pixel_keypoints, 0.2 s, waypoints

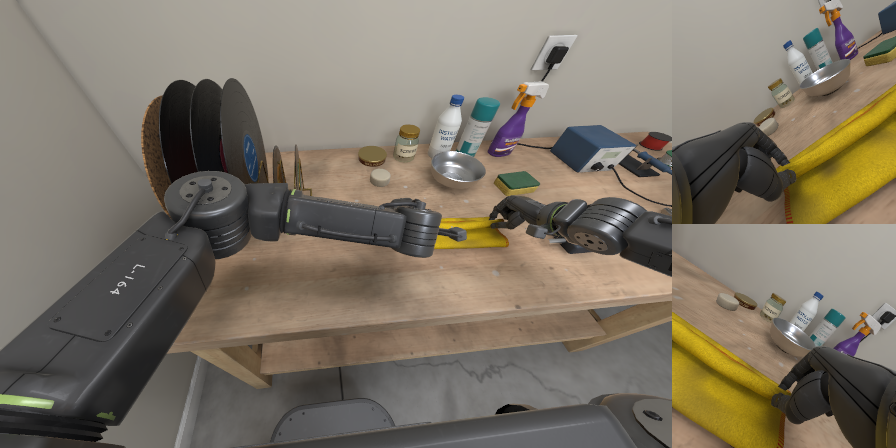R 377 -3 569, -18 46 87, -2 -89 46, 0, tips 14 34 103, 14 47 104, 6 38 53, -9 36 47, -18 35 43. L 163 3 565, 17 45 87, 2 89 -46, 0, tips 13 -34 102, 14 -47 104, 6 -38 53, -9 -36 47, -18 -35 43. Camera 463, 0 -66 -75

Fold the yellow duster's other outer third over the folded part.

R702463502657509501654498501t500502498i501495497m500500504r500499505l501499504 L572467500568512501567501501t501498499i501505498m500503504r501502505l501501504
